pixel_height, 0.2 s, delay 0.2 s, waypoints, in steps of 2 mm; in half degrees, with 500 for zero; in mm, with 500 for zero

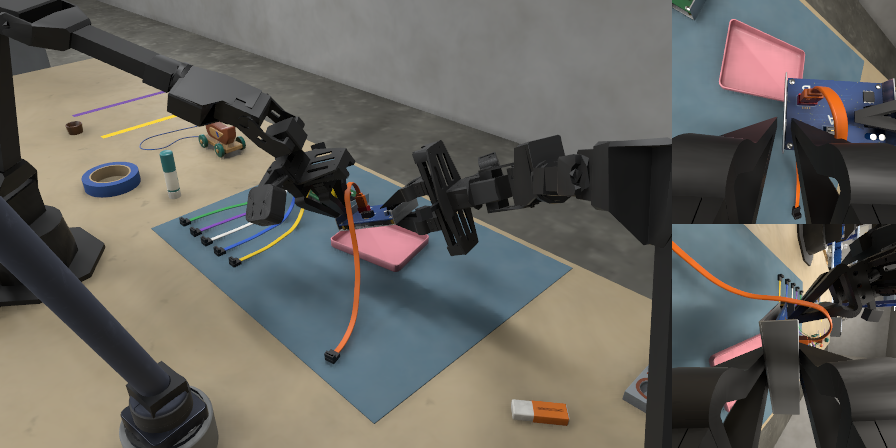R 66 421 697, -73 46 50, -35 -88 31, 17. L -7 438 720, 53 84 12, 77 -41 -49, 13. Camera 1350, -2 53 84, 100 3 0

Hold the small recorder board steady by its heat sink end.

R391210465500499500491 L340210458494507504500
